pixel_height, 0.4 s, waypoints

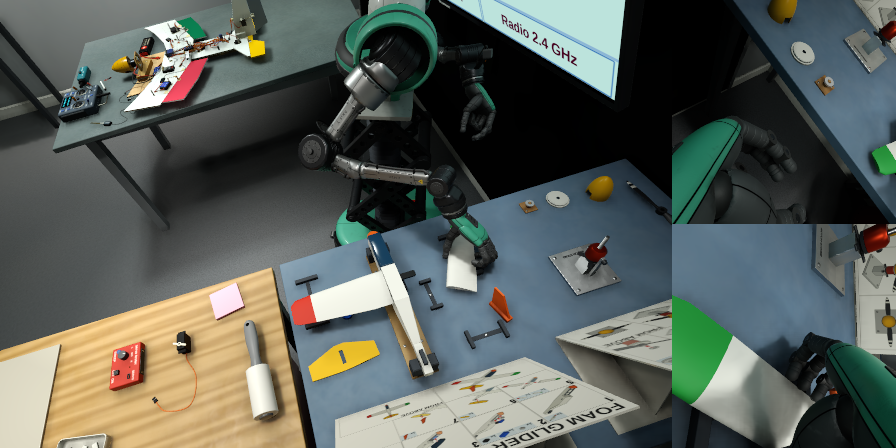R 199 848 498, -26 91 -33, 93 15 -33, 58, tips 11 9 125, 24 81 104, 4 84 110, -13 78 106, -32 69 91. L 283 761 860, -53 50 -69, -83 -48 29, 28, tips 15 -25 124, 24 -68 125, 6 -68 125, -10 -40 66, -22 -39 60. Base. Camera 861, -11 79 60, 99 14 0

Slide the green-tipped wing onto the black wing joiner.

R460257009501499501484t510511500i500497500m500500502r500500500l500500500 L470131100500500500501t500500500i500500500m500500500r500500499l500500500 B500500501
